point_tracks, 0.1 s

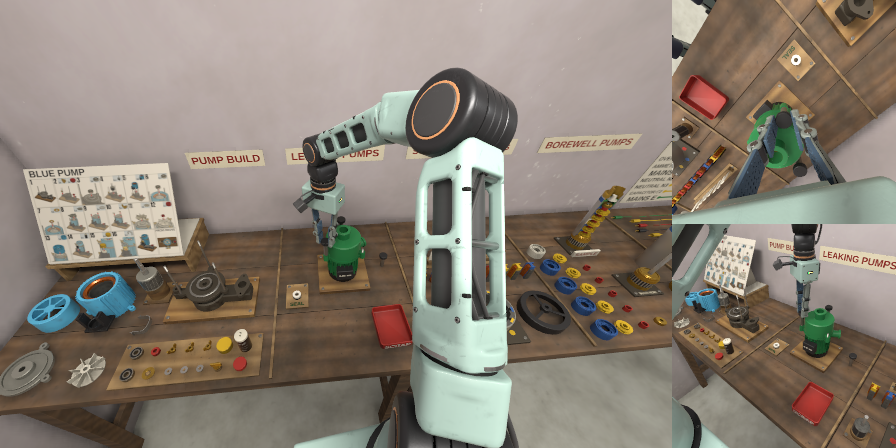R -31 40 802, 1 75 66, -90 -29 33, 26. Base. Camera 780, 0 -75 -66
0: (323.1, 204.2, 0.722)
1: (331.6, 239.2, 0.794)
2: (317.6, 234.4, 0.810)
base: (0.000, 0.000, 0.000)

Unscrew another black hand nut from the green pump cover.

0: (323.0, 204.2, 0.722)
1: (331.1, 236.5, 0.802)
2: (317.9, 237.0, 0.801)
